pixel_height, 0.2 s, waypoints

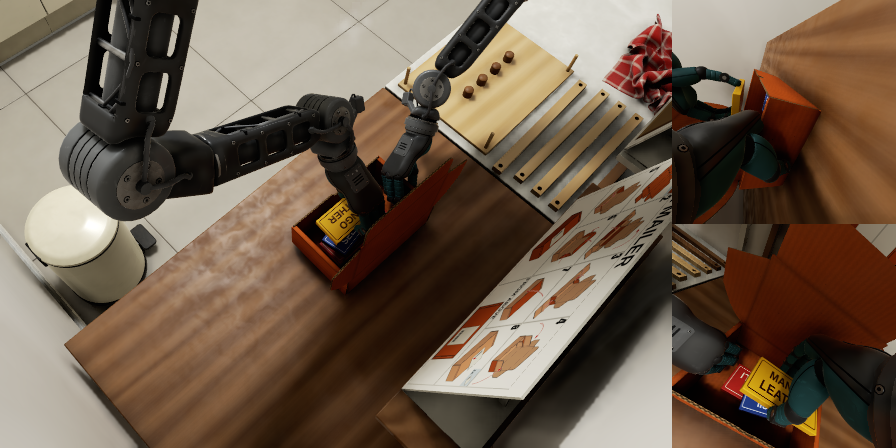R 88 970 501, -8 99 8, 69 11 -72, 53, tips 15 11 124, 21 80 125, 4 80 125, -12 79 121. L 203 1059 572, 34 82 -46, 79 2 62, 3, tips 13 -44 122, 21 -63 124, 4 -62 124, -13 -62 121. Base. Camera 1079, 5 90 43, 100 -5 0

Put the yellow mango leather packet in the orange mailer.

R355215066492500492485t500514498i500491499m500494499r500498500 L407196020500500500497t504467480i499519493m501510496r500505498 B500500500
